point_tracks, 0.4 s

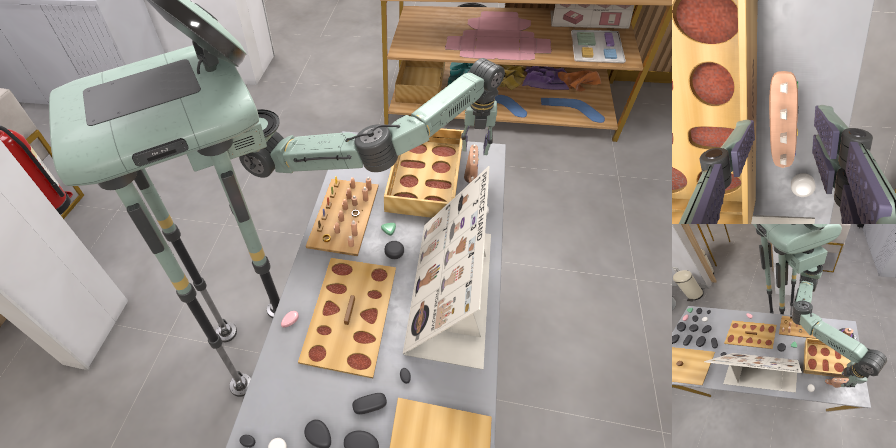R 425 -239 1470, 10 65 76, 98 8 -20, 50. Base. Camera 1125, -10 -65 -75
0: (479.6, 112.3, 1.380)
1: (462.8, 144.1, 1.477)
2: (486.4, 145.2, 1.464)
base: (0.000, 0.000, 0.000)

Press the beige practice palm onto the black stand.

0: (477.9, 121.9, 1.403)
1: (461.5, 152.5, 1.500)
2: (484.8, 153.7, 1.486)
